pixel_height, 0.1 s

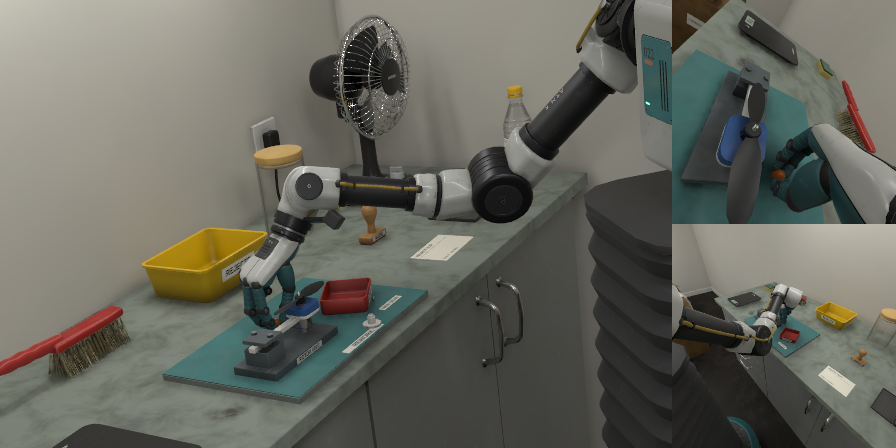R -199 713 1692, -1 100 2, -81 0 -58, 7, tips 15 33 124, 24 56 125, 6 55 125, -10 43 56, -22 42 51. Base. Camera 742, -4 31 95, 99 14 0

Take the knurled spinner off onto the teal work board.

R275320027500500500493t500504499i499499500m500498499r500500500l500500500 B500500500
